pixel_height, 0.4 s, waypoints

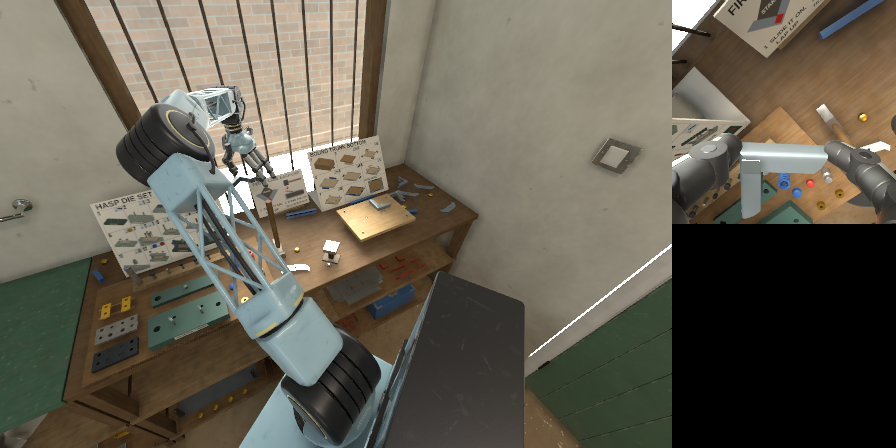R -352 539 880, 0 100 0, 96 0 -29, 71, tips 0 -49 176, 30 98 175, 0 46 178, -30 95 176. Base. Head -61 42. Camera 848, 0 67 74, 100 0 0

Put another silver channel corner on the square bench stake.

R258176332499435499485t500509499i500500500m500487498r500500500 B500500500
